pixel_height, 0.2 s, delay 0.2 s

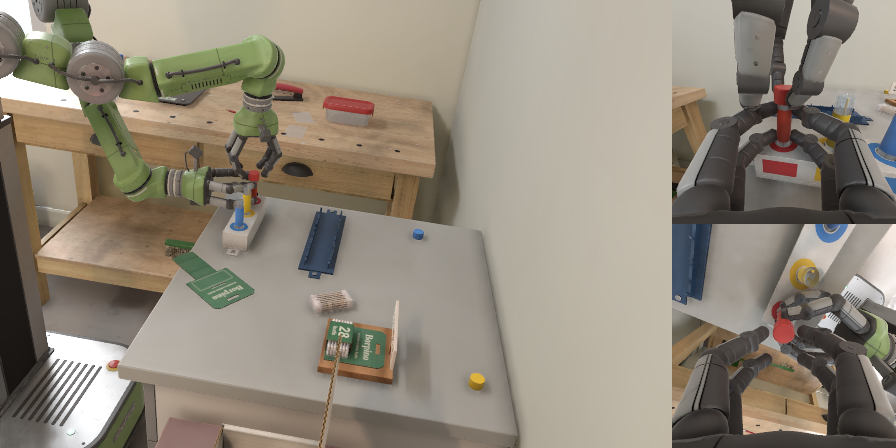R -124 566 1197, -4 99 10, -93 0 -37, 31, tips 18 -24 147, 18 23 147, -18 24 147, -18 -23 147. L -122 611 1181, 100 0 3, 3 0 -100, 12, tips 18 14 146, 18 -13 146, -18 -14 146, -18 14 146. Base. Camera 679, 6 50 87, 99 -11 0

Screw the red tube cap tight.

R251167113500500500490t500506500i500494500m500495500r500505500 L250188068500500500488t500483492i500525488m500527486r500474487 B500500500
